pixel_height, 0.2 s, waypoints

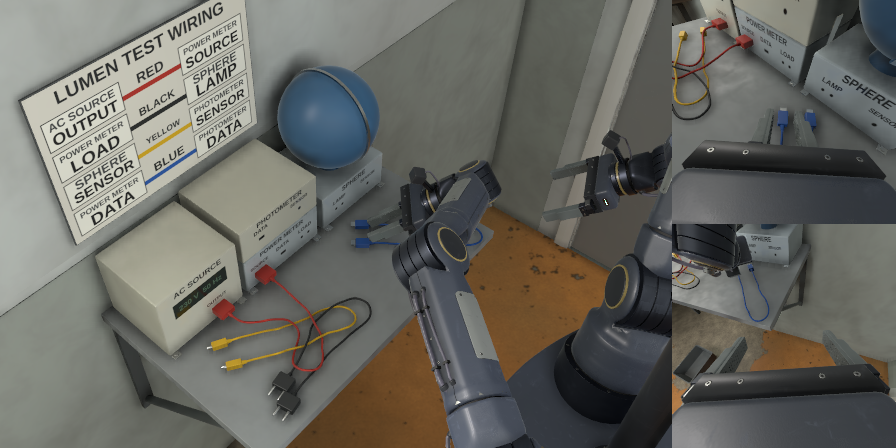R 426 1038 1029, -78 58 25, 31 0 95, 110. L 76 1088 985, -83 56 1, 1 0 100, 29. Base. Camera 1138, 0 74 68, 100 0 0

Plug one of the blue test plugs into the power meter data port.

R553193100500500500500 L373228047500500500500 B500500500
